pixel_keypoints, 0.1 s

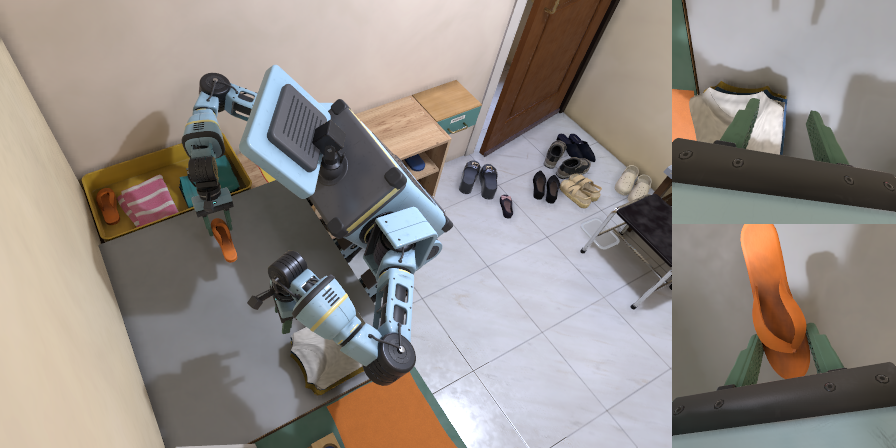R -359 15 1612, 11 83 55, -92 30 -26, 50. L -139 247 1356, -13 68 72, -34 -72 61, 56. Base. Camera 1754, 4 -60 -80

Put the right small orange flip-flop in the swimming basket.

R375456500394501499375510501 L449600500442622500450658500 B506496538
